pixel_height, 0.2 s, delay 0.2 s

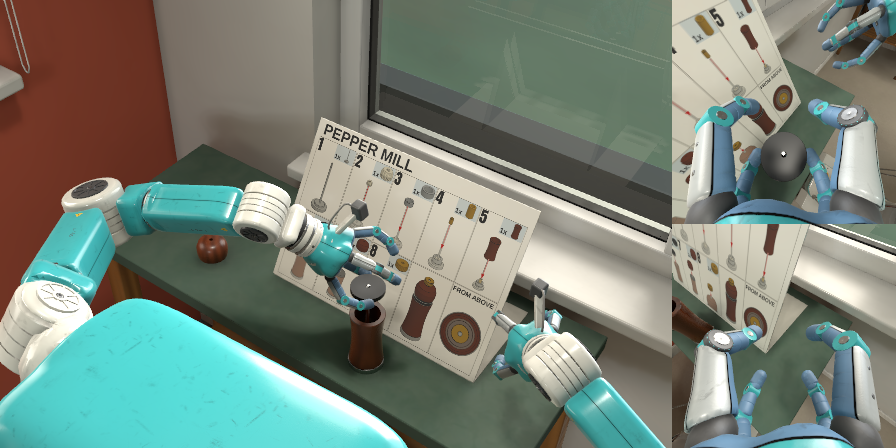R 270 959 827, -2 64 77, 72 54 -43, 66, tips 0 -40 123, 40 0 123, 0 39 123, -39 0 123. L 66 922 923, 79 61 2, 44 -55 -70, 73, tips 0 43 123, 43 0 123, 0 -44 123, -43 0 123. Camera 1121, 0 66 75, 100 0 0

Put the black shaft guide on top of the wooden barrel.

R520340162500500500501t500500500i500500500m500500500r500500500 L378280187500500500484t500500500i500500500m500512499r510500498
